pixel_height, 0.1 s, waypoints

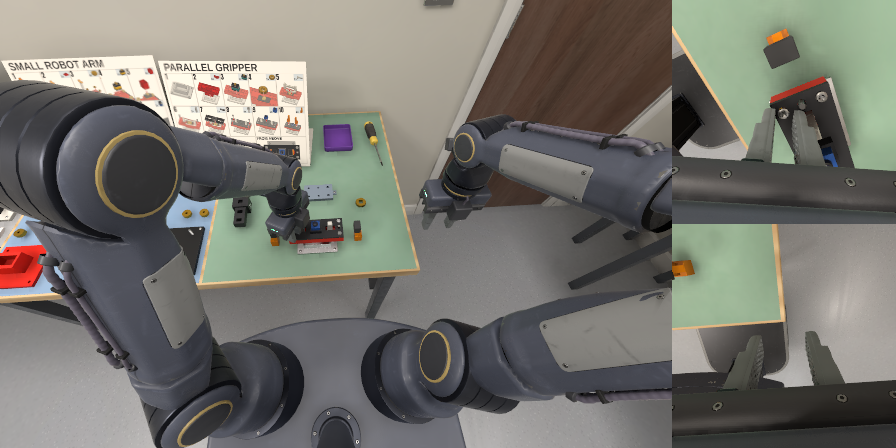R 221 499 314, 0 100 0, 100 0 8, 40. L -106 592 338, 0 100 0, 40 0 92, 16. Base. Head -4 58. Camera 670, 0 85 53, 100 0 0

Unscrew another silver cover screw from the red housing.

R437222172500499500500 L293233082500505500500 B500500500 E498498
